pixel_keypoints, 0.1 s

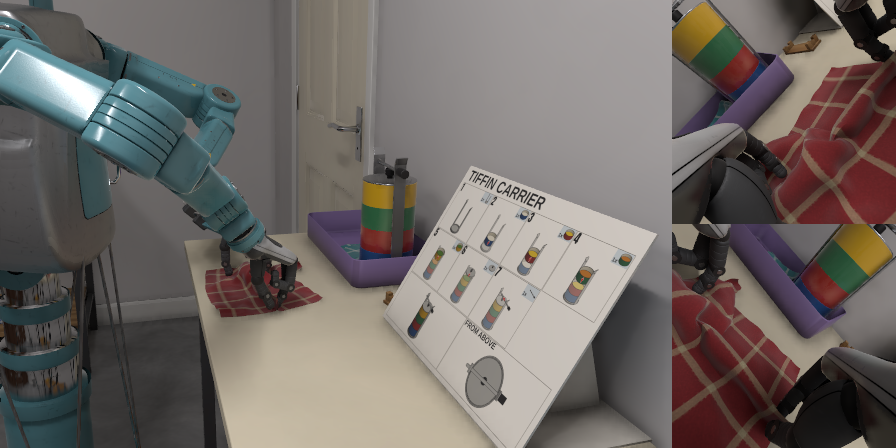R -110 139 1116, -3 96 27, 84 -12 53, 0, tips 16 40 122, 16 55 124, 7 45 63. L -182 92 1286, -2 96 27, -98 3 -19, 38, tips 15 -11 124, 15 -84 125, 6 -43 74. Base. Camera 1232, 2 -96 -27

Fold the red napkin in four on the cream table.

R438518500t501514495i502488495m500499500 L410481502395566502427564503t500504500i500494500m500500500 B500500500
